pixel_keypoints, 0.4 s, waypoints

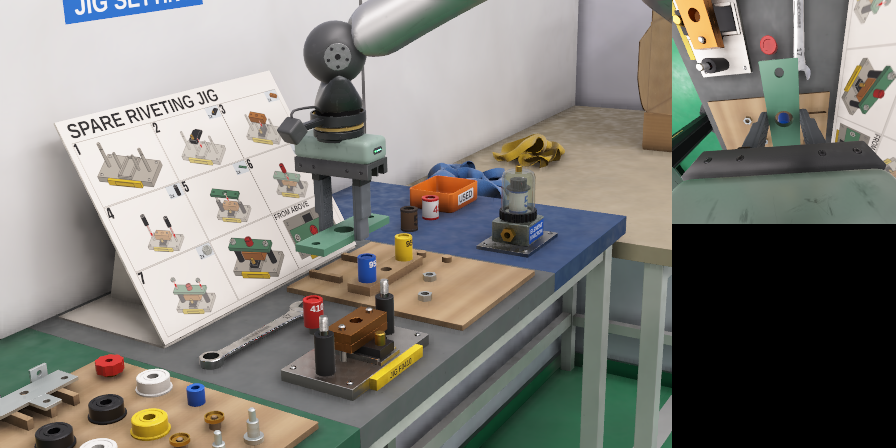R 10 4 1262, 5 95 31, -82 -13 55, 44. Camera 495, -4 -95 -30

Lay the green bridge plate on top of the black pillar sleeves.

R510402384534559388496548387
